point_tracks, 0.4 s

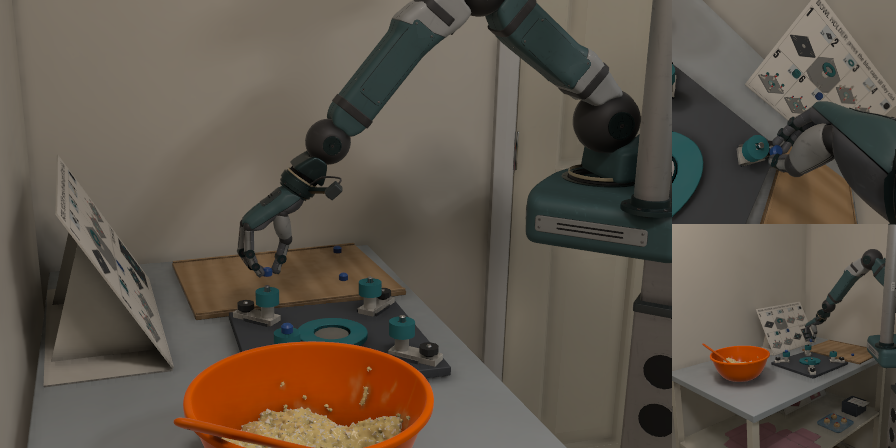R -118 73 1505, 2 96 29, -98 7 -19, 12, tips 15 32 124, 24 59 125, 7 58 125. Base. Camera 606, 0 -96 -28
0: (262.8, 197.7, 1.470)
1: (274.8, 265.1, 1.508)
2: (256.3, 266.7, 1.502)
3: (0.015, 0.032, 0.124)
4: (0.024, 0.059, 0.125)
5: (0.007, 0.058, 0.125)
base: (0.000, 0.000, 0.000)

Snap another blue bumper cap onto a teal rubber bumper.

0: (262.2, 201.1, 1.450)
1: (270.9, 269.5, 1.487)
2: (259.1, 270.6, 1.483)
3: (0.016, 0.038, 0.123)
4: (0.023, 0.057, 0.125)
5: (0.007, 0.055, 0.124)
